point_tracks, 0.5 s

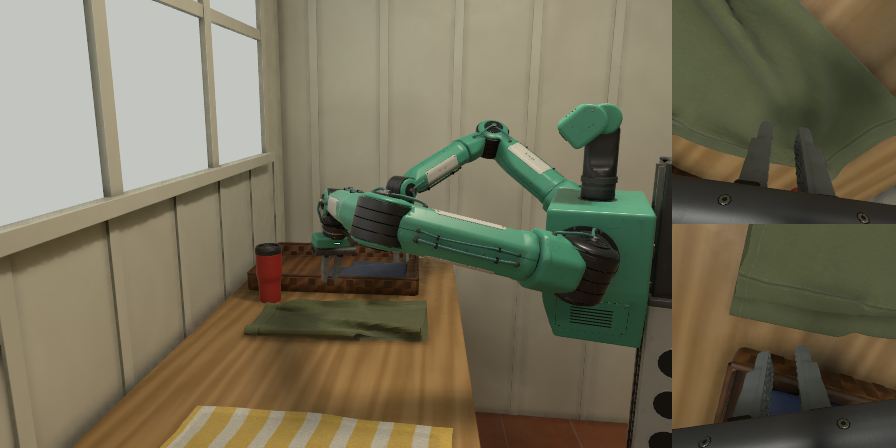R 194 101 1612, 1 98 21, -94 8 -33, 20. L -16 141 1440, -11 94 33, -93 3 -37, 20. Base. Camera 585, -1 -98 -21
0: (400.6, 217.3, 1.587)
1: (406.2, 256.1, 1.618)
2: (394.0, 257.4, 1.605)
10: (333.7, 234.0, 1.400)
11: (321.9, 276.2, 1.433)
12: (335.8, 275.3, 1.448)
base: (0.000, 0.000, 0.000)

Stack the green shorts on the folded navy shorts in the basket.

0: (382.9, 218.6, 1.571)
1: (389.4, 258.1, 1.598)
2: (375.9, 258.6, 1.594)
10: (340.6, 236.0, 1.374)
11: (331.1, 279.9, 1.405)
12: (346.2, 279.7, 1.410)
